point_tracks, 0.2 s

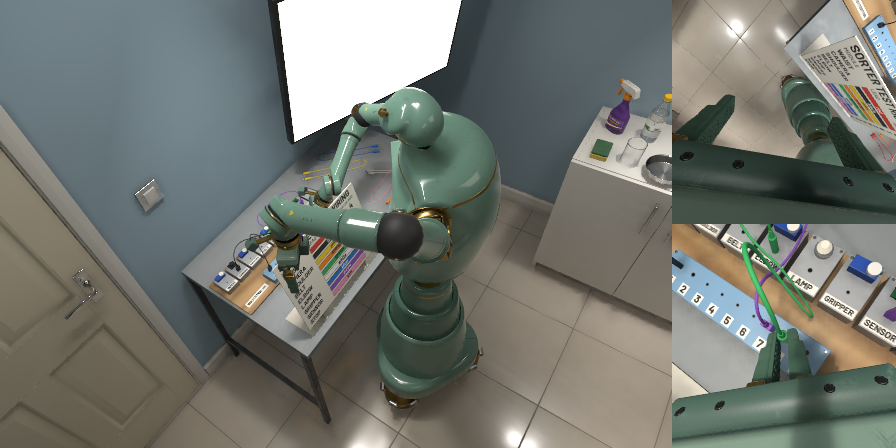R -111 -7 1846, -47 63 63, -17 -76 63, 10. L -100 113 1206, 10 63 77, 3 -77 64, 110. Base. Camera 1487, -10 -63 -77
0: (320.2, 200.8, 1.771)
1: (306.9, 224.1, 1.836)
2: (305.8, 218.2, 1.856)
10: (287.1, 238.9, 1.114)
11: (297.5, 247.2, 1.248)
12: (293.2, 290.0, 1.165)
base: (0.000, 0.000, 0.000)

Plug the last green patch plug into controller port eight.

0: (320.1, 201.5, 1.777)
1: (306.5, 223.7, 1.845)
2: (305.8, 219.8, 1.858)
10: (287.1, 239.0, 1.114)
11: (297.4, 247.2, 1.248)
12: (293.2, 290.0, 1.165)
